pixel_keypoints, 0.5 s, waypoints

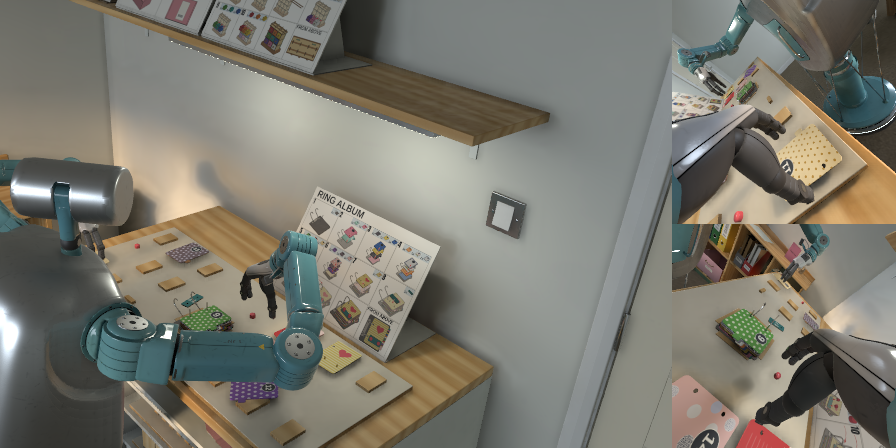R -183 189 1644, -9 88 46, -69 -38 61, 82, tips 15 -2 125, 21 95 126, 4 95 125. L -675 76 1882, -7 90 44, -69 -36 63, 89, tips 15 5 124, 21 -99 126, 4 -98 125. Base. Camera 1005, 8 -89 -44

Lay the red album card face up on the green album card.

R462576509472654509446627507t500500500i500500500m500500500 L248481500242528501263553499t500500500i500500500m500500500 B500500500
